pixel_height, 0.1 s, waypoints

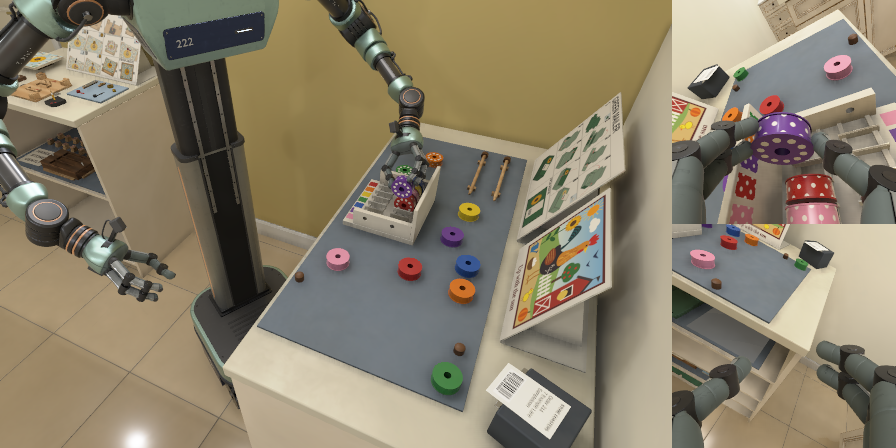R -349 656 582, 85 47 -21, -3 -37 -93, 56, tips 0 -37 145, 12 36 146, -12 37 147. L 169 649 917, -16 46 -87, -76 50 41, 47, tips 0 32 145, 12 -30 146, -12 -34 147. Base. Camera 782, 0 66 76, 100 0 0

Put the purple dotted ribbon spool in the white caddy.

R159281125500500501501t500500500i500500500m500500500 L402181127499497504486t500490498i500505499m500512498 B500500499
